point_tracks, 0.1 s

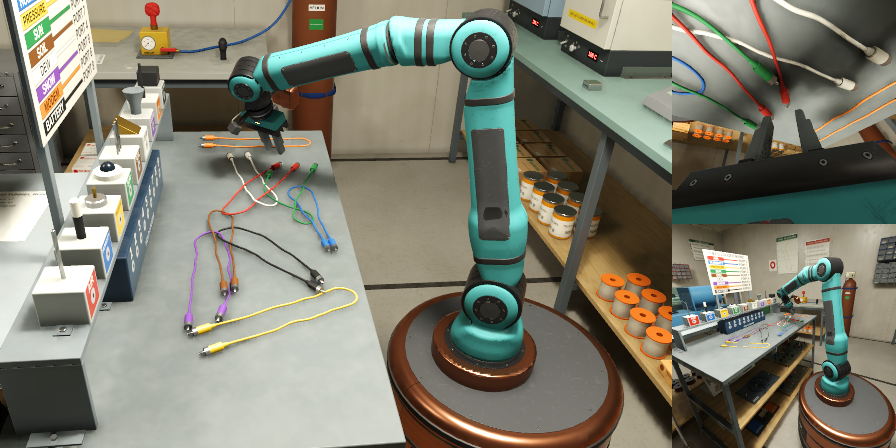R -162 -203 1618, 20 62 76, -82 -32 47, 31. Base. Camera 1521, 4 -86 -51
0: (260.5, 111.6, 1.527)
1: (281.3, 148.6, 1.606)
2: (266.2, 143.6, 1.630)
base: (0.000, 0.000, 0.000)

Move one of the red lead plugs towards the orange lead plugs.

0: (260.5, 113.9, 1.540)
1: (281.7, 150.5, 1.618)
2: (267.2, 145.2, 1.644)
